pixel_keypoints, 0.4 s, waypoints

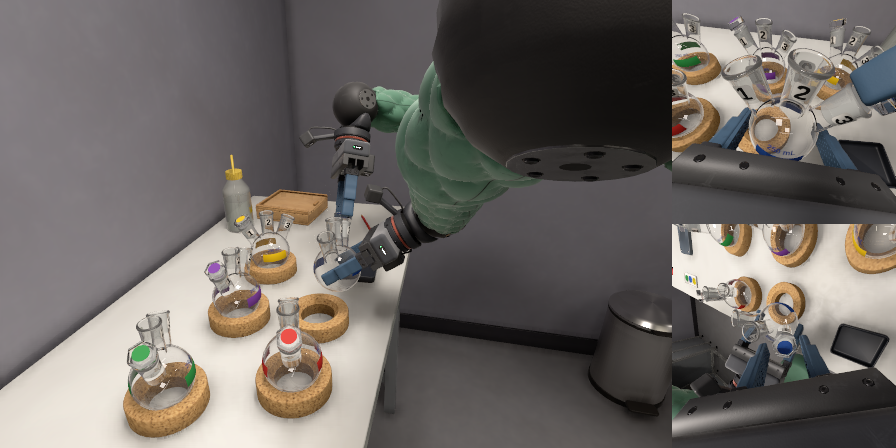R 15 -23 755, -11 98 -14, -21 12 97, 43. L 2 77 727, -81 48 35, 25 -26 93, 84. Camera 463, -3 -91 -41

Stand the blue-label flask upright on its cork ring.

R517344511514428511506440510 L548534473496559468482593493
